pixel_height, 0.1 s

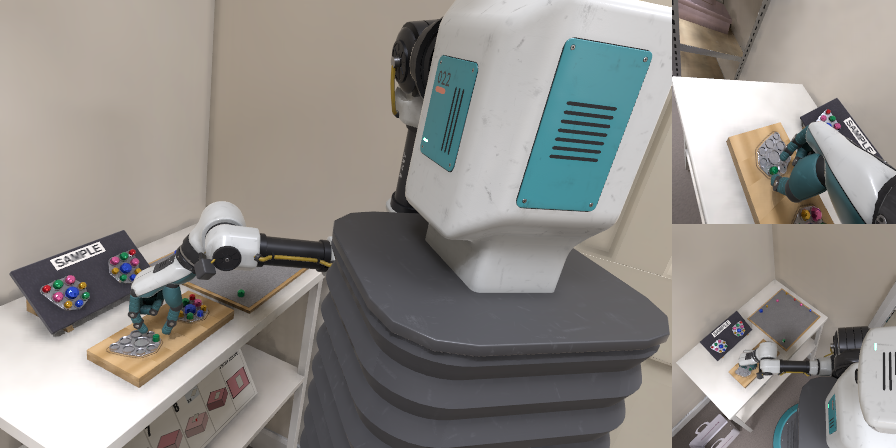R -243 537 714, 0 100 0, -99 0 -16, 12, tips 15 28 125, 15 66 125, 7 43 74, -10 40 66, -22 39 59. Base. Camera 591, 6 38 92, 99 -15 0

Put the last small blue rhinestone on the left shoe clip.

R160318062500508500499t500500500i500500500m500500500l500500500 B500500500
